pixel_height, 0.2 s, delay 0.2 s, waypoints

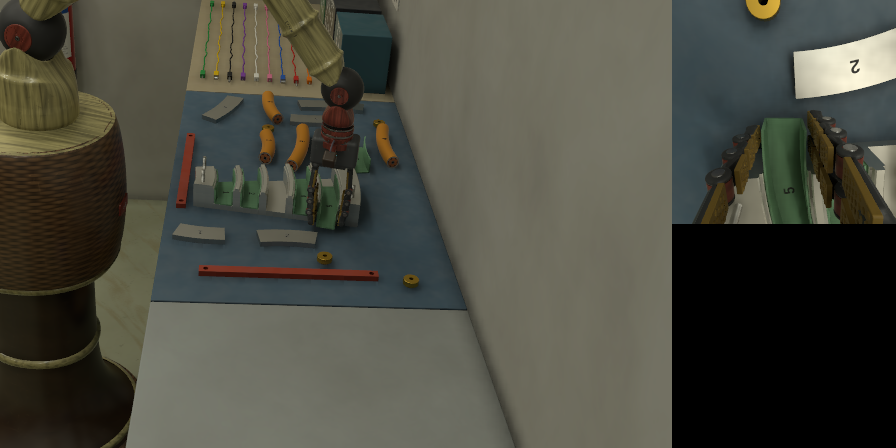R 69 895 1527, -1 100 0, -99 -1 11, 47. Base. Camera 935, 5 51 86, 100 -10 0

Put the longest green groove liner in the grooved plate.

R325222041500506499500 B500500500
